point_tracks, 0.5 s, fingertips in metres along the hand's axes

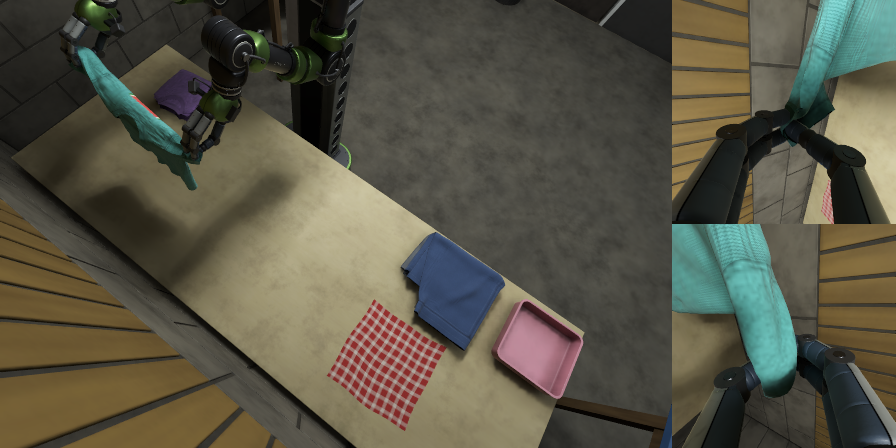R -616 -392 776, -57 80 17, -22 5 -97, 0, tips 0 -2 145, 12 5 147, -12 5 147. L -314 -162 719, -58 80 17, 22 -5 97, 0, tips 0 10 144, 12 -2 146, -12 -2 147. Base. Camera 1113, 8 -35 -93
0: (99.0, 12.5, 0.756)
1: (80.6, 60.3, 0.786)
2: (72.3, 56.6, 0.767)
3 thumb: (0.000, -0.002, 0.145)
4 index: (0.012, 0.005, 0.147)
5 middle: (-0.012, 0.005, 0.147)
10: (220.7, 102.8, 0.698)
11: (195.5, 150.4, 0.729)
12: (189.6, 148.8, 0.709)
13 thumb: (0.000, 0.010, 0.144)
14 index: (0.012, -0.002, 0.146)
15 middle: (-0.012, -0.002, 0.147)
base: (0.000, 0.000, 0.000)

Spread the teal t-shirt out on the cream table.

0: (97.6, 12.5, 0.757)
1: (79.4, 60.3, 0.787)
2: (70.9, 56.5, 0.768)
3 thumb: (0.000, 0.022, 0.130)
4 index: (0.012, -0.014, 0.136)
5 middle: (-0.012, -0.016, 0.136)
10: (218.9, 102.3, 0.698)
11: (193.9, 150.0, 0.729)
12: (187.9, 148.4, 0.709)
13 thumb: (0.000, -0.013, 0.132)
14 index: (0.012, 0.016, 0.136)
15 middle: (-0.012, 0.017, 0.136)
base: (-0.015, 0.054, 0.000)
